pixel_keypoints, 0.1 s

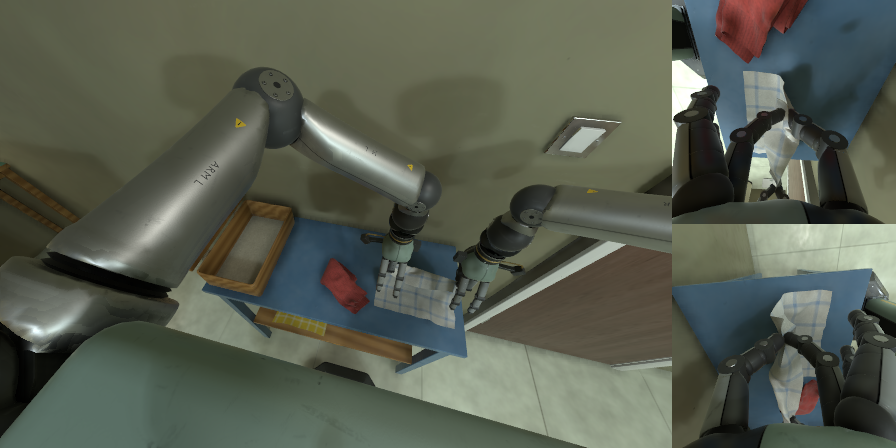R 353 162 639, 0 62 78, -24 76 -60, 0, tips 0 -9 144, 23 77 145, 0 7 148, -23 77 145. L 159 120 663, 0 62 78, 23 -76 61, 0, tips 0 8 144, 23 -78 145, 0 -5 148, -23 -87 141. Base. Camera 730, 0 -62 -79

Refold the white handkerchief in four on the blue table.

R638546555618571547618580548t500522487i500500500m500461472r500500500 L560520556552548548551557549t500476486i500500500m500540472r500500500 B500500500
